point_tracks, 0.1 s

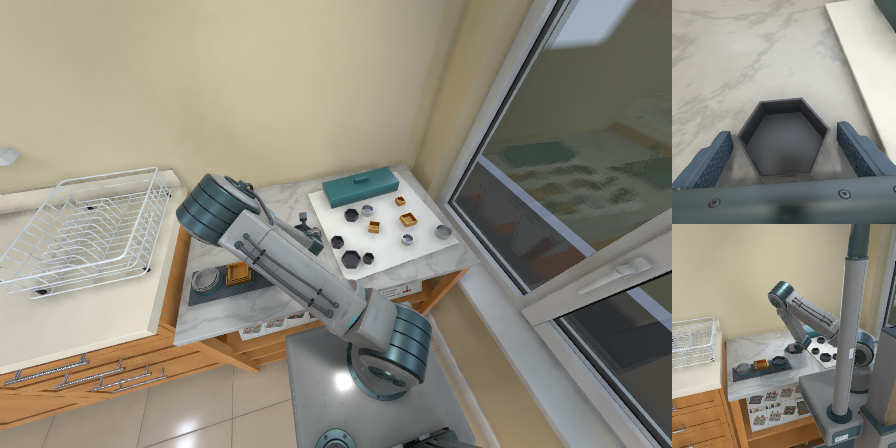R -136 37 899, -25 -16 96, 95 -23 21, 98. Base. Head -15 51. Camera 735, 0 -64 -77
0: (304.6, 238.9, 0.784)
1: (286.3, 235.8, 0.886)
2: (315.3, 228.7, 0.911)
base: (0.000, 0.000, 0.000)
head: (-0.267, 0.883)

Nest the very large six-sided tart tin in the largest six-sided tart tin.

0: (302.5, 234.8, 0.779)
1: (286.0, 234.3, 0.885)
2: (315.5, 229.3, 0.907)
head: (-0.266, 0.882)
